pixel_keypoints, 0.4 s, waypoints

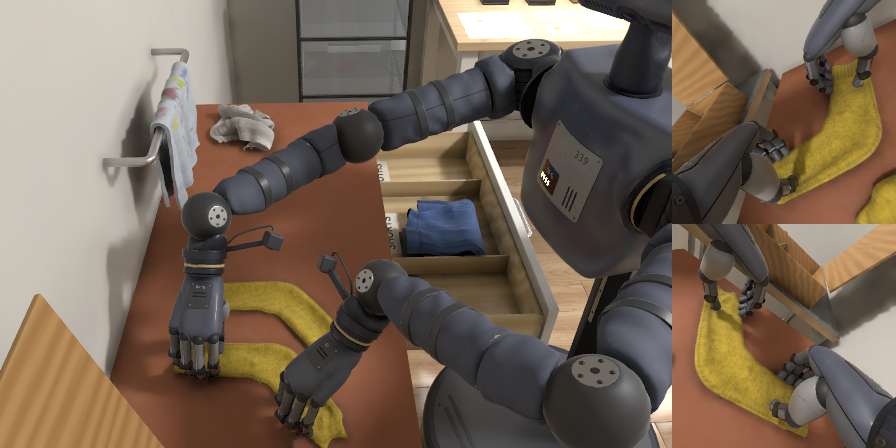R -185 207 985, -1 80 60, -6 60 -80, 30, tips 15 24 124, 21 69 125, 4 70 125, -13 70 122, -28 71 109. L -41 262 919, -4 79 62, 82 -33 47, 29, tips 15 -25 124, 21 -69 125, 4 -69 125, -13 -70 121, -28 -72 109. Base. Camera 1550, 0 -77 -63

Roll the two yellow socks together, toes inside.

R371618501382686498377716506t500505500i500495500m500493500r500493500l500493500 L471689501482762498459781503t500495500i500505500m500506500r500506500l500507500 B500500500
